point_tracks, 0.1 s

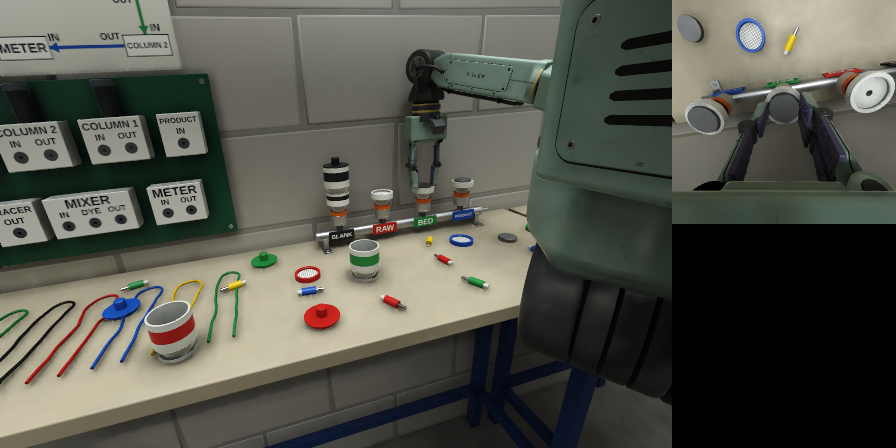R 214 -111 757, 7 93 36, -99 10 -6, 38. Base. Camera 316, -7 -93 -35
0: (424.2, 126.7, 0.715)
1: (434.0, 176.7, 0.759)
2: (411.0, 178.8, 0.755)
base: (0.000, 0.000, 0.000)

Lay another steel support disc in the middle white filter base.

0: (424.2, 127.1, 0.715)
1: (437.2, 176.9, 0.760)
2: (407.7, 179.5, 0.755)
